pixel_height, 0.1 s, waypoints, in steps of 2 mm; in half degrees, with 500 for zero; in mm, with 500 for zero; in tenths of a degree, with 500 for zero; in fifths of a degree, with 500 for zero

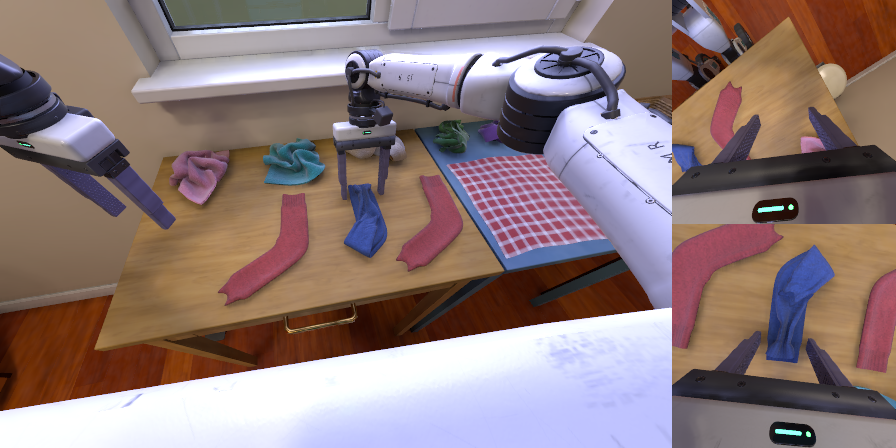R 68 438 407, 5 95 -31, -98 0 -18, 85. L -328 308 237, 0 100 0, -97 0 26, 90. Base. Head -8 55. Camera 1275, 0 82 57, 100 0 0

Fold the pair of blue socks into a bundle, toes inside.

R362190418500500500500 L138212484500501500500 B500500500 E501500
